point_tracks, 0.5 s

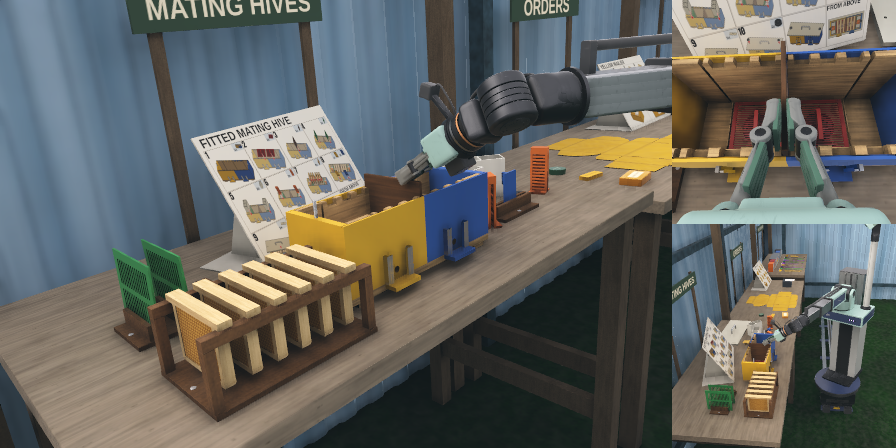R 124 -86 961, -52 37 77, 74 -26 62, 5. Camera 408, -10 -95 -31
0: (453.9, 139.8, 0.868)
1: (401.8, 175.0, 0.953)
2: (411.2, 172.0, 0.969)

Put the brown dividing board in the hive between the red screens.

0: (454.5, 155.7, 0.876)
1: (403.8, 189.0, 0.963)
2: (411.3, 186.4, 0.975)
